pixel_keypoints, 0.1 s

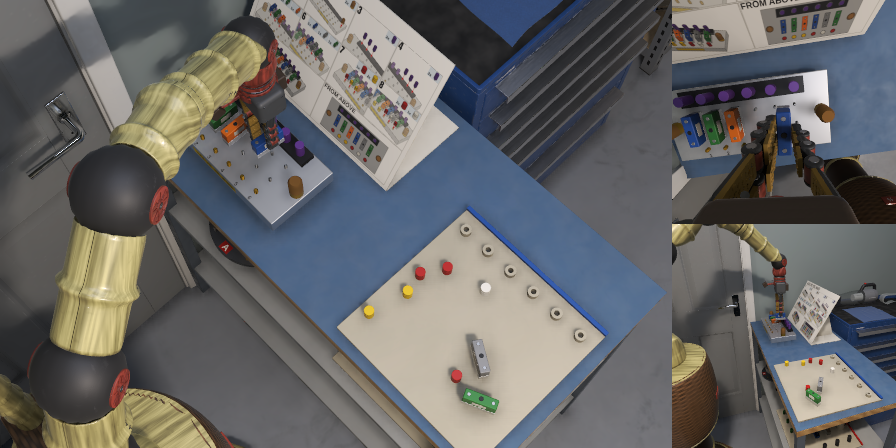R -120 -154 1716, 3 40 92, 61 72 -33, 17. Camera 1658, -3 -40 -92

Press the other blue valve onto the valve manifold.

R405298515409345512416356516
